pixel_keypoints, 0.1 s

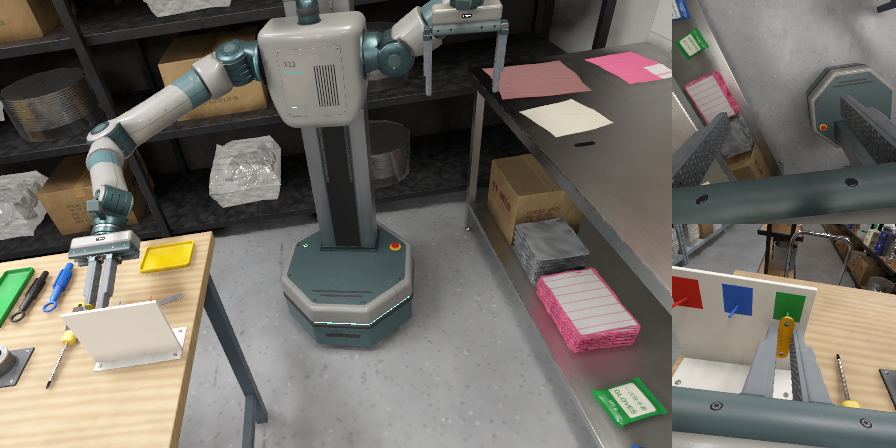R -473 172 887, 12 85 -52, -99 14 1, 15. L 272 -297 978, 12 77 63, -98 0 18, 128. Base. Camera 736, -12 -77 -63

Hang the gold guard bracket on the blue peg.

R276535513273613513263615513 L627208500589297500659291500 B500500500
